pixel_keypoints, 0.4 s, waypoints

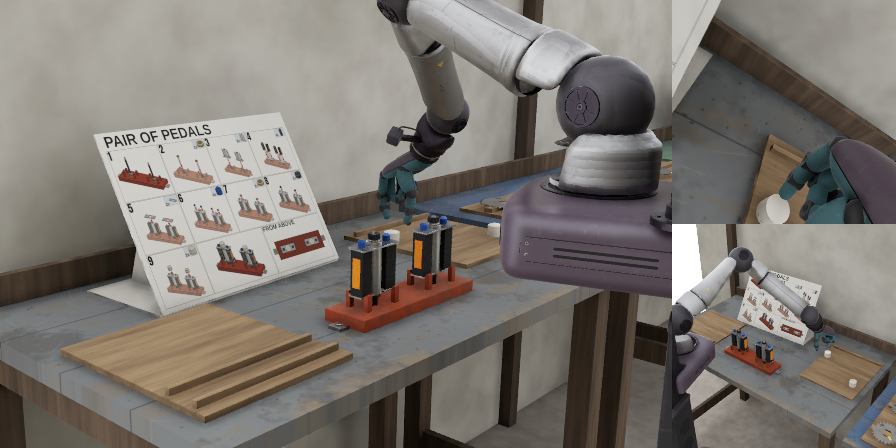R 117 -17 1703, -1 97 23, -61 -19 77, 27, tips 15 17 124, 15 75 125, 7 44 74, -10 40 66, -21 39 60. Base. Camera 1261, 1 -97 -24

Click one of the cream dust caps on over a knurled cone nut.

R557399519564493519546485521t500499500i500500500m500500500r499500500l501500500 B500500500
